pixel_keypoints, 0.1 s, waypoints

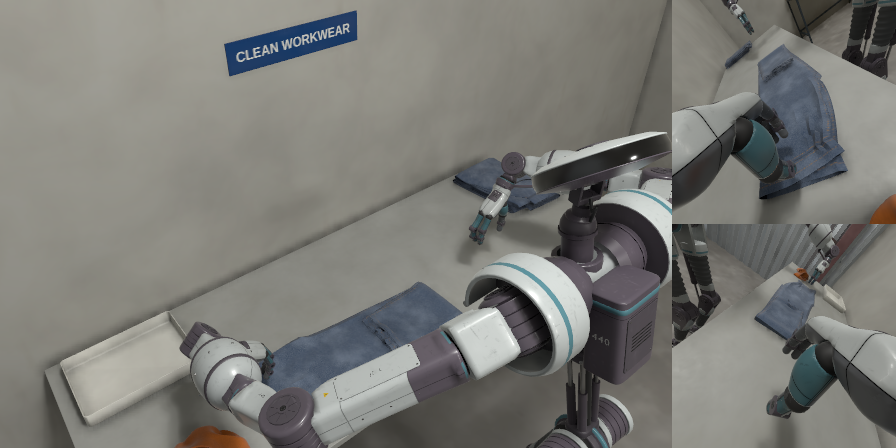R 542 31 1986, 3 81 58, -80 37 -48, 90, tips 21 3 153, 30 113 155, 6 113 154. L -232 444 1612, 5 80 60, -79 40 -47, 46, tips 21 -25 153, 30 -91 154, 6 -91 154. Base. Camera 2176, -4 -81 -58

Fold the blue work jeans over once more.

R658468503662501502644518505t500500500i500500500m500500500 L414689501411738503428723500t500500500i500500500m500501500 B500500500
